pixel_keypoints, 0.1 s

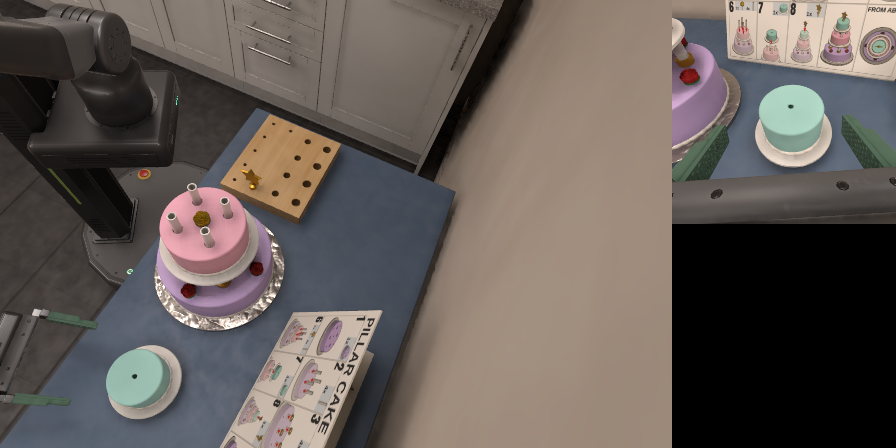R -429 227 666, 82 32 47, -8 88 -47, 110. Base. Camera 869, 11 -47 -88

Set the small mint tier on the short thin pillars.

R165699564262660553235776558 B500500500
